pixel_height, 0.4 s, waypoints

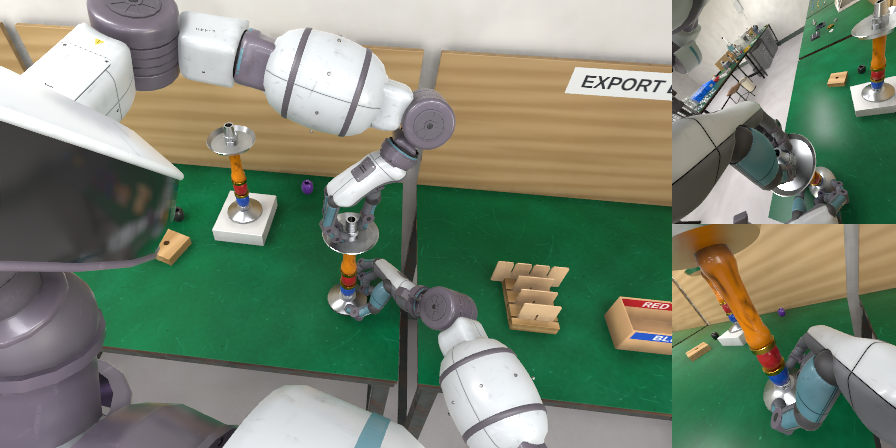R 39 844 579, -77 64 3, 3 -1 100, 37, tips 23 18 143, 22 98 144, 9 54 93. L 37 619 579, 2 100 -1, 92 -2 39, 22, tips 23 -37 153, 34 -79 155, 9 -79 154. Base. Camera 865, 1 73 69, 100 -1 0

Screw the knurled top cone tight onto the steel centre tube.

R348296013499500498499t496502500i498499499m500500500 L351225246502531502485t498493498i499505499m500501500 B500500499
